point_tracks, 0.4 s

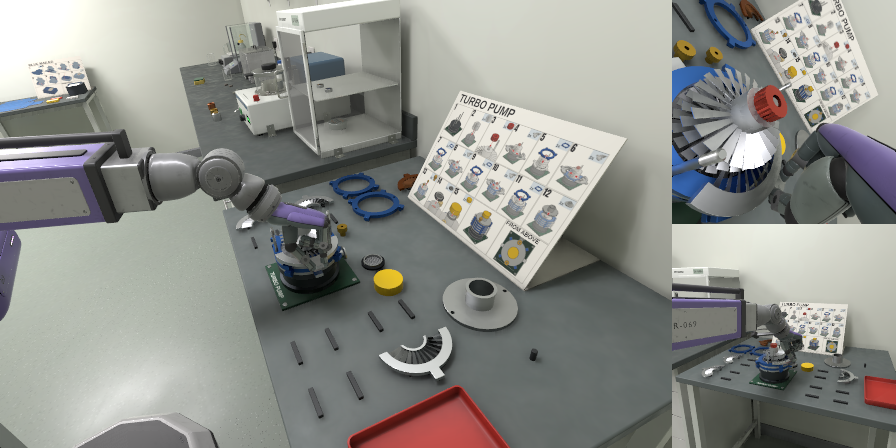R -34 71 670, 25 94 24, 91 -31 28, 0, tips 15 37 120, 16 61 122, 7 32 70, -8 29 64, -17 31 56. Base. Camera 516, -11 -84 -54
0: (298.6, 199.2, 0.641)
1: (311.2, 263.8, 0.667)
2: (321.3, 260.1, 0.673)
3: (0.015, 0.037, 0.120)
4: (0.016, 0.061, 0.122)
5: (0.007, 0.032, 0.070)
6: (-0.008, 0.029, 0.064)
7: (-0.017, 0.031, 0.056)
base: (0.000, 0.000, 0.000)

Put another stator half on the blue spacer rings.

0: (296.9, 196.6, 0.650)
1: (309.4, 260.4, 0.676)
2: (319.4, 256.8, 0.682)
3: (0.021, 0.075, 0.096)
4: (0.026, 0.016, 0.096)
6: (-0.008, 0.029, 0.062)
7: (-0.017, 0.031, 0.057)
